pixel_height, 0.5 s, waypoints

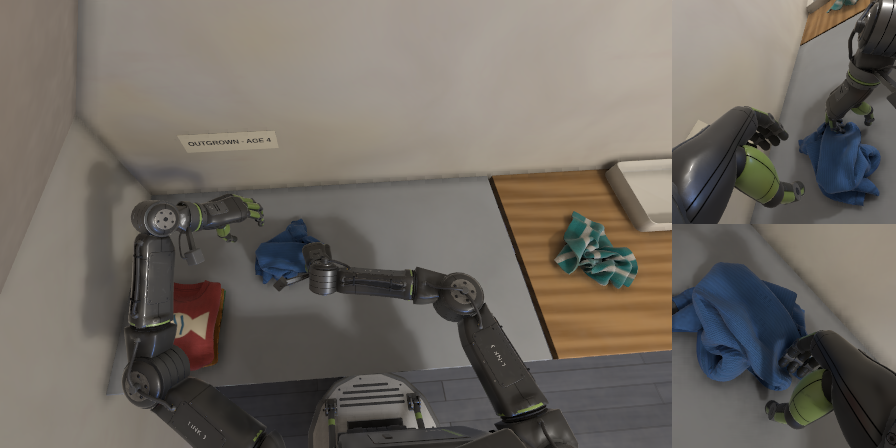R -64 897 328, 0 100 0, -24 0 97, 47, tips 14 16 124, 21 78 125, 4 78 125, -12 78 121, -28 80 109. L -217 703 353, 12 99 9, -81 15 -57, 58, tips 15 -10 124, 21 -83 125, 4 -83 126, -13 -83 121, -28 -86 109. Base. Camera 920, 0 89 46, 100 0 0

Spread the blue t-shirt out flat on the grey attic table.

R312266023500500500501t500500500i500501500m500500500r500500500l500500500 L245229217t500501500i500500500m500500499r500500500l500500500 B500500500
